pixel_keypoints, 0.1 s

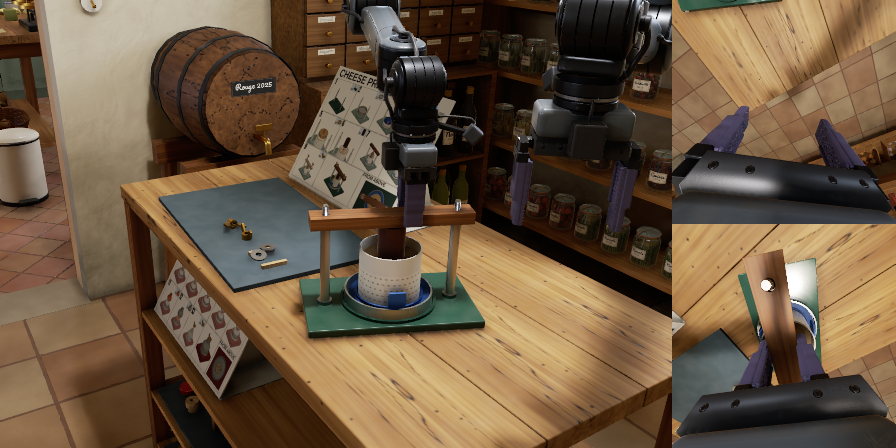R 116 -17 1064, -1 91 42, 13 41 -90, 35. L 255 -11 752, -2 91 40, 99 7 -12, 94. Base. Camera 1399, 1 -92 -40

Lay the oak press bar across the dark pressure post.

R576377501567472509578501491 L745326500 B500500500
